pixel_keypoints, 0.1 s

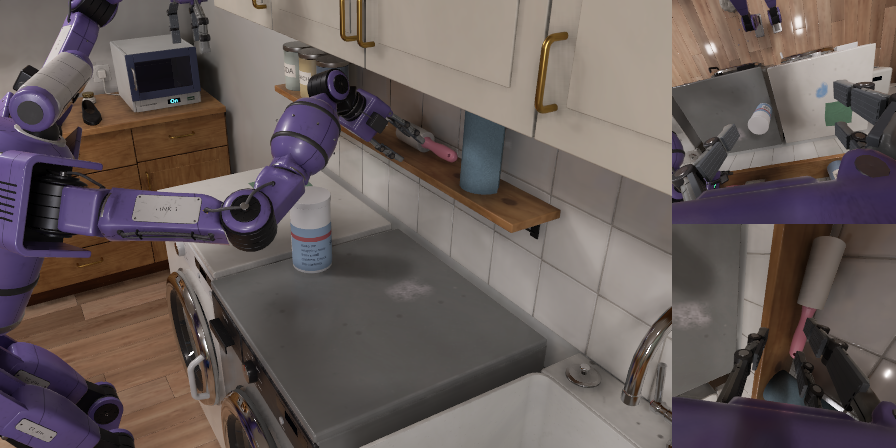R 153 -184 1471, 68 39 62, 56 -82 -10, 47. L -327 -414 1494, 2 89 46, -47 -40 79, 128. Camera 880, -2 -88 -47

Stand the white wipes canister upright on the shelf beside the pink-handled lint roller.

R514357489533422496561367491 L354156500351227500370244500
